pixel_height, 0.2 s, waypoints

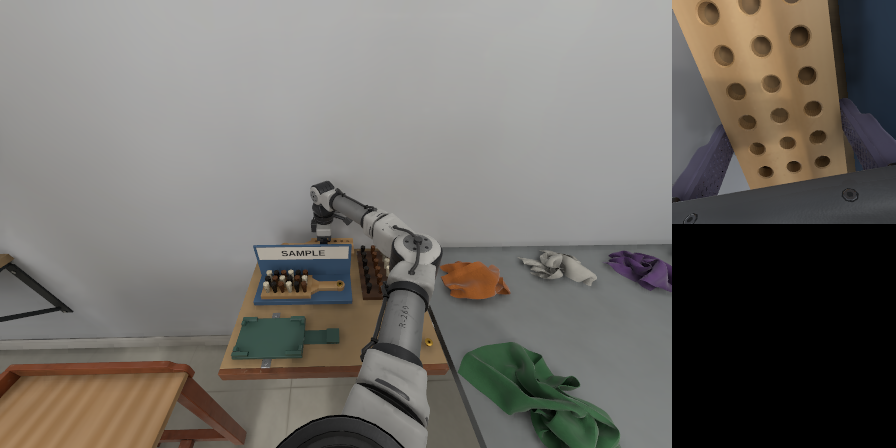R -40 567 616, 0 100 0, 1 0 -100, 84. Base. Camera 653, 0 60 80, 100 0 0

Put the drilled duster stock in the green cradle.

R324234141500500500490
